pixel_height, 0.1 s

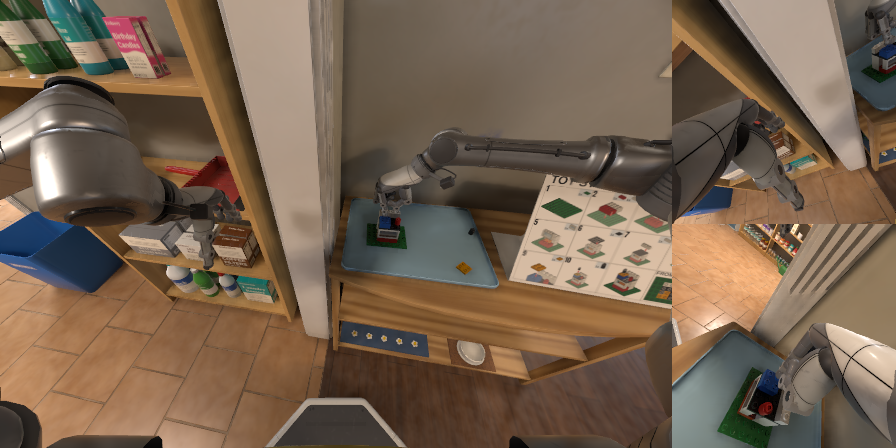R 150 441 487, 0 100 0, -99 0 17, 0, tips 23 50 89, 19 55 136, 6 47 83, -11 43 78. L -225 337 296, 0 100 0, 0 0 -100, 104, tips 9 10 133, 25 -112 135, 6 -113 135, -11 -113 131. Base. Camera 567, 0 71 70, 100 0 0

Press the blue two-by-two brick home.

R386211125t500498499i500497499m500500497r500500494 L223236230 B500500500
